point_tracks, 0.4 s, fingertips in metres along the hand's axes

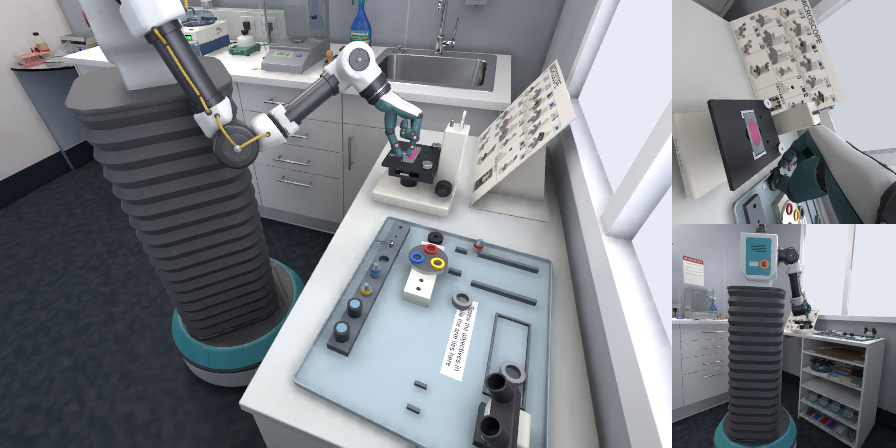R 159 -170 810, 9 94 34, 99 -11 6, 0, tips 15 36 124, 16 58 125, 7 45 63, -10 42 56, -22 41 51. Base. Camera 1382, -3 -76 -65
0: (401.8, 95.7, 0.770)
1: (398.6, 150.6, 0.810)
2: (407.0, 149.7, 0.811)
3 thumb: (0.015, 0.036, 0.124)
4 index: (0.016, 0.058, 0.125)
5 middle: (0.007, 0.045, 0.063)
6 ring: (-0.010, 0.042, 0.056)
7 little: (-0.022, 0.041, 0.051)
base: (0.000, 0.000, 0.000)

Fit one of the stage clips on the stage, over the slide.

0: (423.1, 96.2, 0.795)
1: (417.8, 149.3, 0.836)
2: (426.1, 148.7, 0.837)
3 thumb: (0.017, 0.048, 0.120)
4 index: (0.018, 0.047, 0.121)
6 ring: (-0.011, 0.044, 0.055)
7 little: (-0.021, 0.042, 0.051)
